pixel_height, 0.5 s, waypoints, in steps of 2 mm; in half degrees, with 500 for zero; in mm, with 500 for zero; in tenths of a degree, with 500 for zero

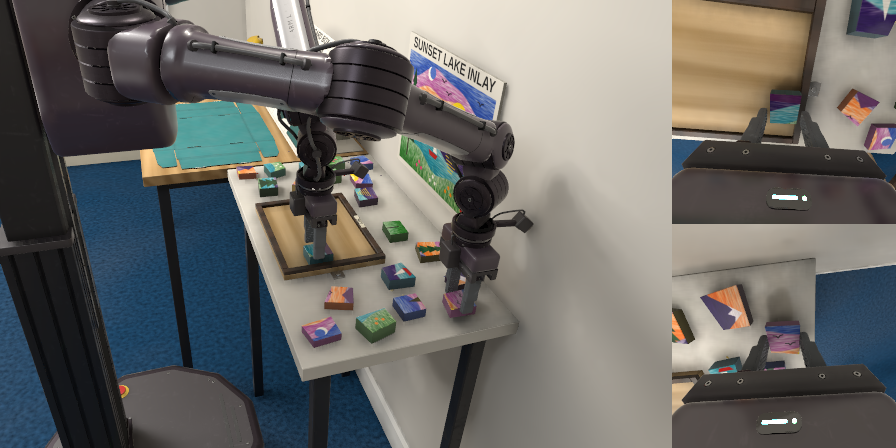R 238 607 750, 0 100 0, 30 0 -95, 44. L -17 595 880, 0 100 0, 33 0 -95, 48. Base. Camera 1445, 2 53 85, 100 -4 0

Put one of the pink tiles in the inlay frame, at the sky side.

R446265440501500500490 L300220433500473500508 B500500500
